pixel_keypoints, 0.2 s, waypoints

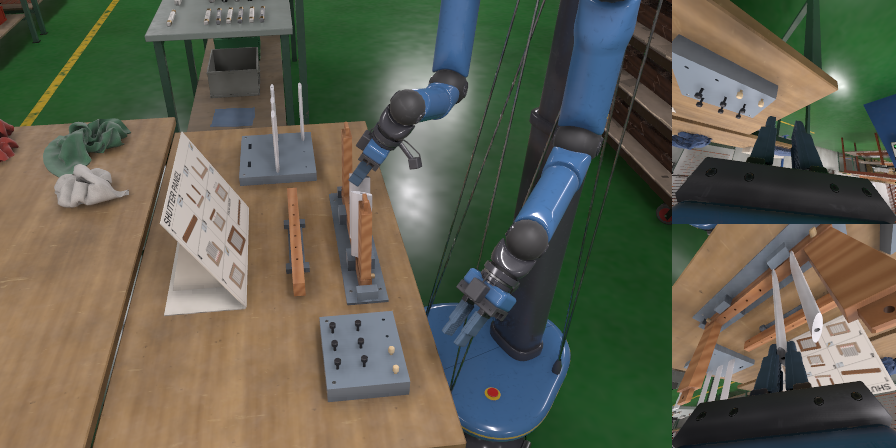R 50 -110 1398, -45 61 65, -33 55 -76, 11. L 230 211 1133, -55 82 16, 52 49 -70, 24. Base. Camera 982, -2 -81 -59

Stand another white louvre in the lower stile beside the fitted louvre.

R546379503521428500518435506 L655588500 B500500500
